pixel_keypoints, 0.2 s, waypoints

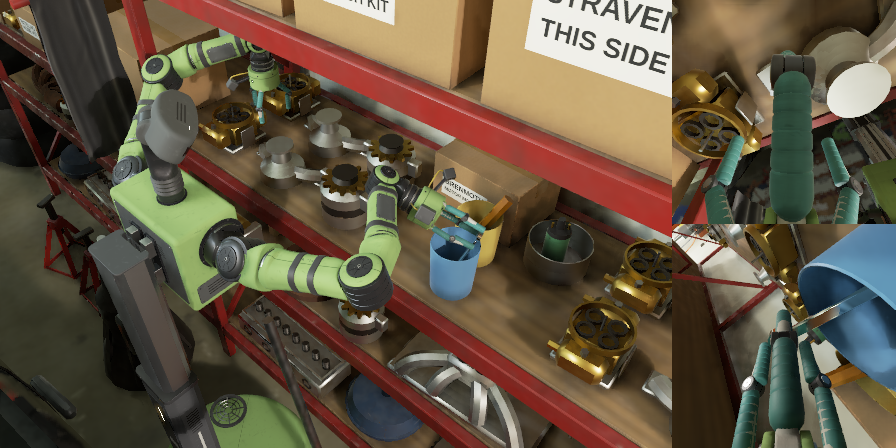R 300 23 1335, 87 50 -7, -28 59 76, 38. L -194 -325 1780, 5 73 68, 71 45 -54, 102. Camera 1120, -5 -73 -68

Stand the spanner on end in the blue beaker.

R587479506639512511631528501 L428277500
